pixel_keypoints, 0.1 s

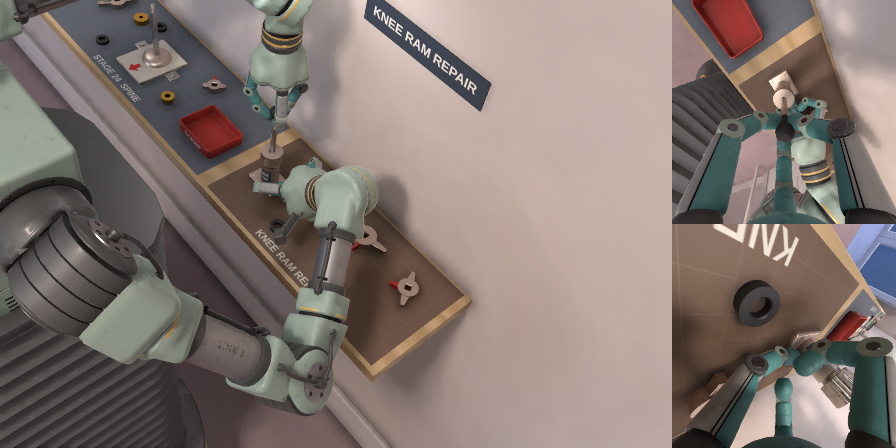R -95 -56 1282, -47 -5 88, -32 -92 -22, 17, tips 0 12 139, 16 10 109, -16 9 109. L -99 -177 1172, -13 61 78, 75 -46 47, 10, tips 0 14 144, 11 -6 144, -11 -6 144. Base. Camera 1814, 12 -61 -79

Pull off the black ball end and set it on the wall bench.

R474461512450483512440443511t500453518i500500501m500500500 L445238490444323488435330492t500484491i481511487m518512487 B500500500
